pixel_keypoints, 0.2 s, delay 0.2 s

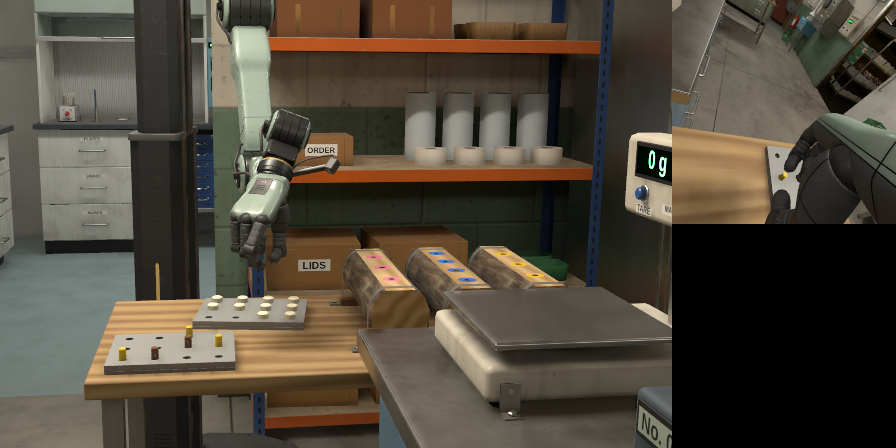R -123 77 1550, 0 98 18, -43 17 -89, 14, tips 22 33 129, 23 80 131, 8 52 90, -14 48 80. Base. Camera 1302, 1 -98 -18

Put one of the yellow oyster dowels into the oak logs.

R374490498380587497369592501t500499500i500500499m500500500r500500500 B500500500
